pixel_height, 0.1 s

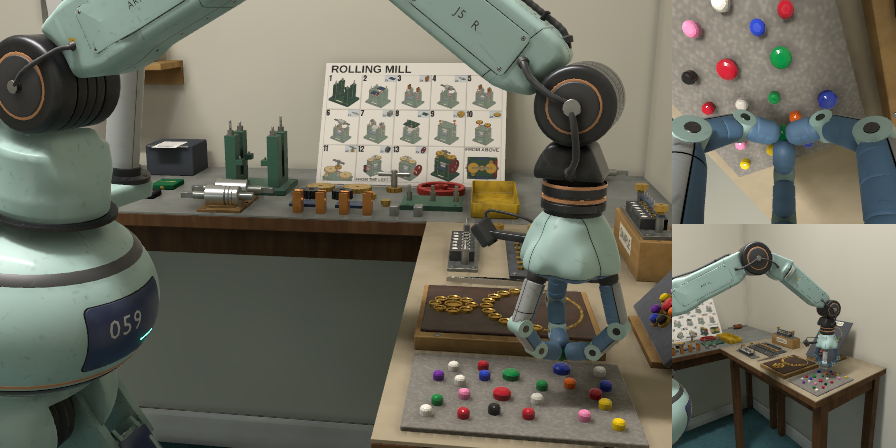R 222 330 738, 0 100 0, 91 0 42, 6, tips 0 -12 132, 9 5 132, -9 5 132. Camera 367, 0 25 97, 100 1 0

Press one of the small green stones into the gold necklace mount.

R553331043500500500494t500506495i492495494m508495494
